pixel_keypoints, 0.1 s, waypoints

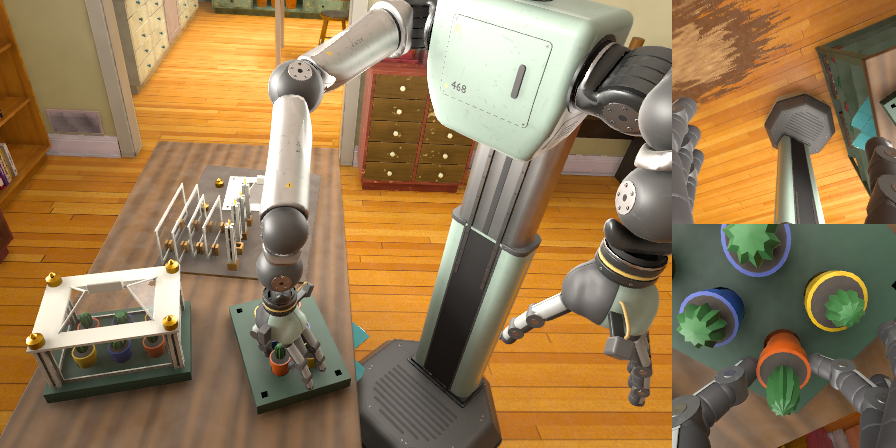R -107 257 926, -6 79 61, 88 33 -34, 36, tips 0 -28 145, 23 78 145, 0 25 146, -23 78 145. L 291 162 588, -6 78 62, -91 -30 29, 126, tips 0 76 145, 23 -74 147, 0 -74 147, -23 -74 147. Base. Camera 847, 6 -79 -61

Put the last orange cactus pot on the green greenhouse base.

R444638506435693503453706508t500509497i500500500m500485496r500501500 L774592500674661501798730499 B500500500
